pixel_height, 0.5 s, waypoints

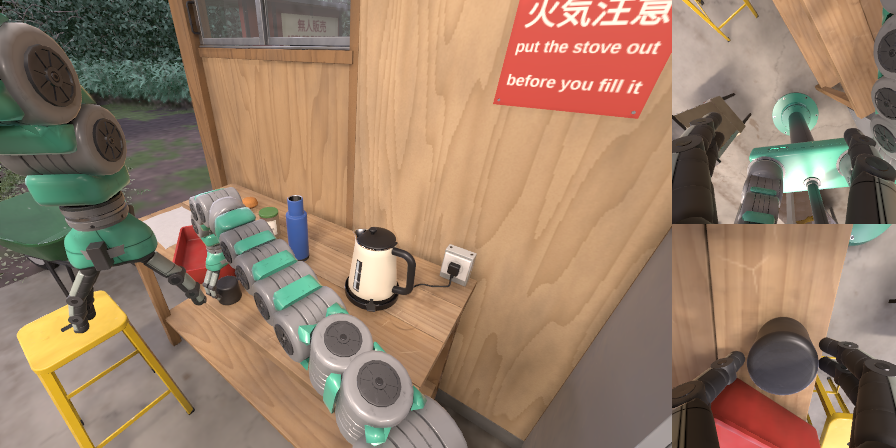R -347 664 712, 0 100 0, -48 0 -88, 80, tips 0 -52 145, 12 45 146, -12 45 146. L -280 327 307, 0 100 0, 96 0 27, 126, tips 0 75 145, 12 -74 147, -12 -74 147. Camera 715, 0 52 85, 100 0 0

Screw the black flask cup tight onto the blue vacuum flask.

R227286043501500501484t500507500i500491500m500491500
